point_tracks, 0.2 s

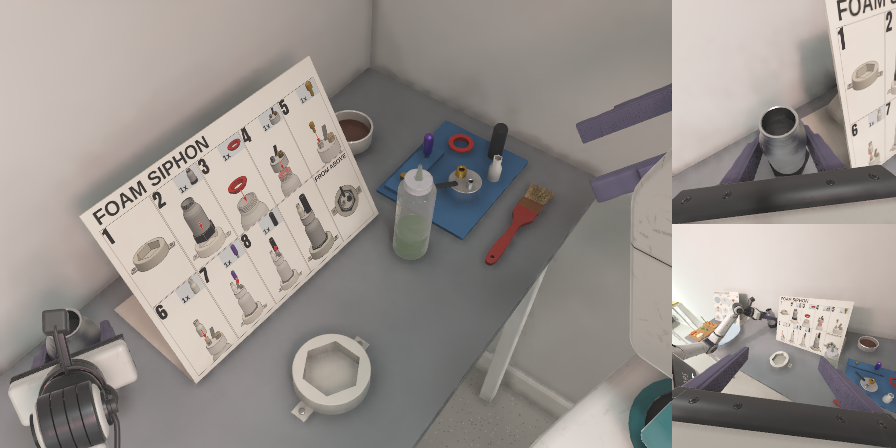R 278 -72 724, -85 33 41, 20 -52 83, 128. L -345 158 906, -33 -13 93, 90 -35 27, 67. Base. Camera 909, -1 -63 -78
0: (717.7, 111.1, 0.675)
1: (605.1, 188.7, 0.663)
2: (588.2, 127.3, 0.786)
10: (74.6, 371.4, 0.794)
11: (109.2, 328.6, 0.918)
12: (43.6, 354.4, 0.894)
base: (0.000, 0.000, 0.000)

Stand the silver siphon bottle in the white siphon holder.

0: (718.4, 111.4, 0.675)
1: (605.7, 189.0, 0.662)
2: (588.8, 127.5, 0.785)
10: (94.2, 383.4, 0.768)
11: (135.3, 339.4, 0.890)
12: (74.9, 355.1, 0.876)
